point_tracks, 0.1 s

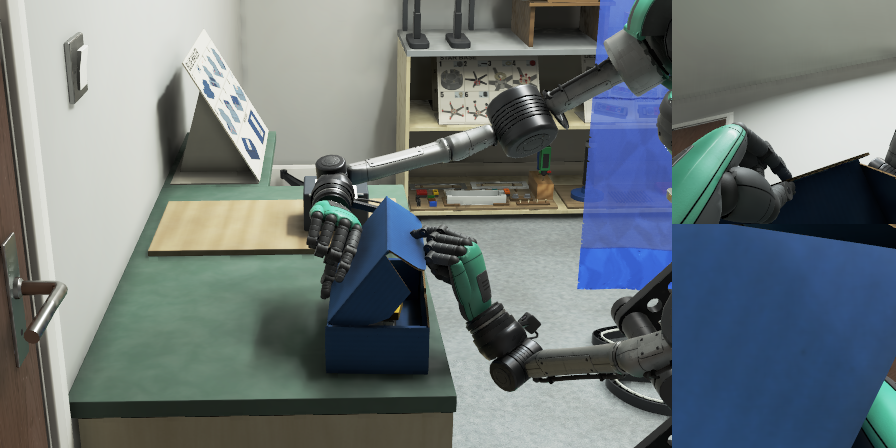R -8 82 1472, -25 90 -35, 31 -27 -91, 50, tips 24 4 125, 15 94 125, 6 44 74, -10 40 66, -22 39 59. L 115 30 1470, -84 -34 42, -18 91 37, 0, tips 15 -48 122, 16 -61 124, 7 -45 63, -10 -43 56, -22 -42 50. Base. Camera 682, -1 -94 -35
0: (349.9, 205.5, 1.515)
1: (321.9, 285.1, 1.504)
2: (336.9, 274.7, 1.441)
3: (0.024, 0.004, 0.125)
4: (0.015, 0.094, 0.125)
5: (0.006, 0.044, 0.074)
6: (-0.010, 0.040, 0.066)
7: (-0.022, 0.039, 0.059)
10: (490.5, 274.1, 1.419)
11: (413.7, 250.2, 1.474)
12: (416.6, 237.7, 1.466)
13: (0.015, -0.048, 0.122)
14: (0.016, -0.061, 0.124)
15: (0.007, -0.045, 0.063)
16: (-0.010, -0.043, 0.056)
17: (-0.022, -0.042, 0.050)
base: (0.000, 0.000, 0.000)

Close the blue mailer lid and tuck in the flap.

0: (355.7, 208.7, 1.517)
1: (323.1, 287.1, 1.511)
2: (339.9, 277.0, 1.440)
3: (0.024, -0.004, 0.124)
5: (0.006, 0.044, 0.073)
6: (-0.010, 0.040, 0.065)
7: (-0.021, 0.039, 0.059)
10: (490.2, 274.0, 1.421)
11: (413.1, 251.6, 1.475)
12: (415.8, 239.0, 1.468)
13: (0.015, -0.047, 0.121)
14: (0.016, -0.062, 0.124)
15: (0.007, -0.044, 0.064)
